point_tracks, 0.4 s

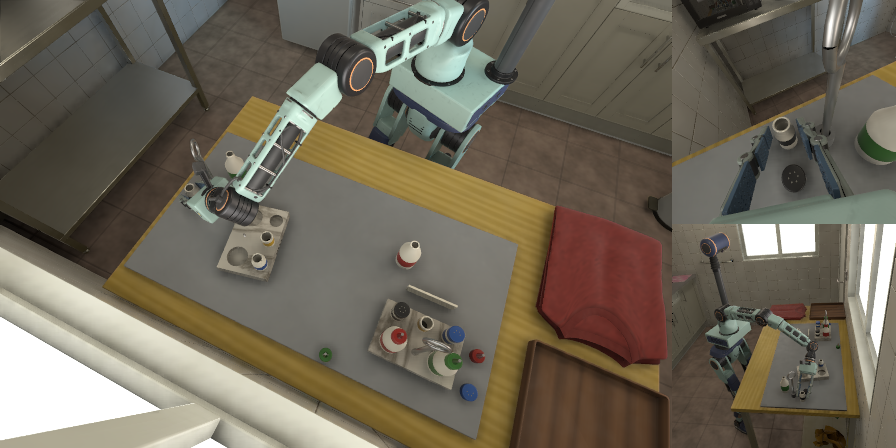R -383 -85 862, -65 -18 74, 60 -72 35, 45. Base. Camera 803, 2 -43 -90
0: (208.4, 196.7, 0.773)
1: (183.4, 199.8, 0.851)
2: (201.7, 183.3, 0.874)
base: (0.000, 0.000, 0.000)

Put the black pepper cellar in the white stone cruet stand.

0: (208.4, 196.5, 0.773)
1: (186.4, 196.9, 0.855)
2: (198.8, 185.8, 0.870)
